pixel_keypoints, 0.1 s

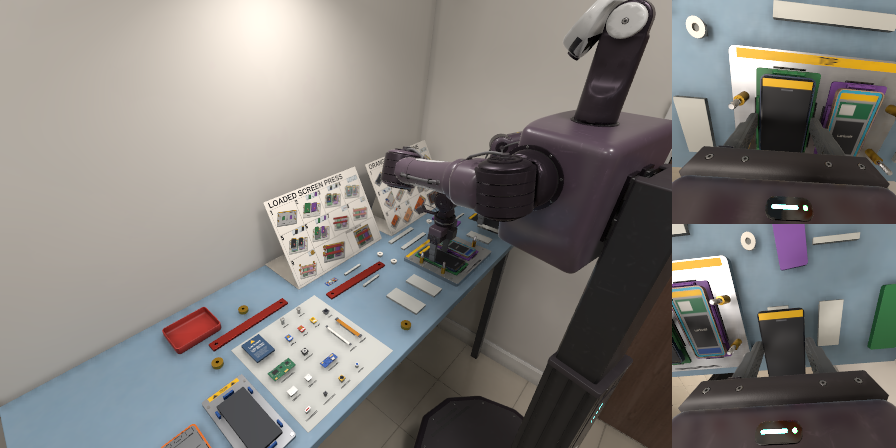R 568 -23 1363, 2 86 51, 70 -37 61, 60. L 362 101 1256, 1 86 51, 70 -37 61, 75. Base. Camera 774, -1 -86 -51

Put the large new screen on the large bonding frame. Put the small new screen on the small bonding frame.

R653447500643494503650485498 L606497499606535491596547507 B500500500
